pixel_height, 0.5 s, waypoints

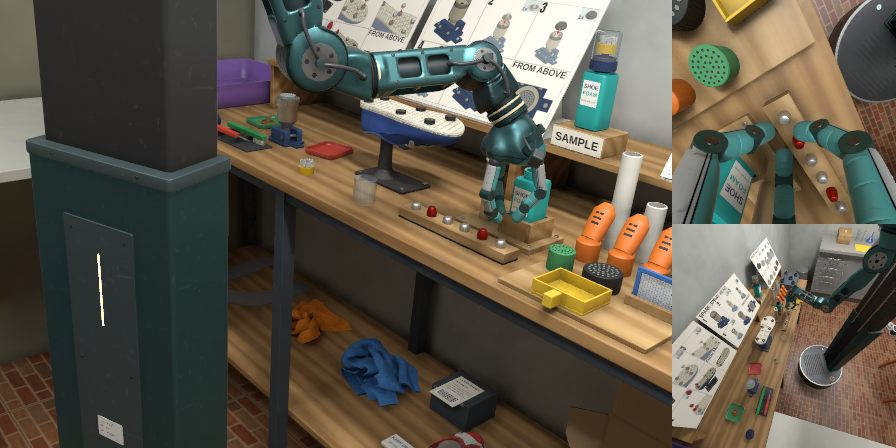R 302 423 1121, 3 100 0, -93 3 36, 22, tips 0 -19 153, 17 10 153, -17 10 152. Base. Camera 504, 2 38 93, 100 -6 0

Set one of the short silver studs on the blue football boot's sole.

R501238034499500505501t500500500i500500500m500500500 B500500500
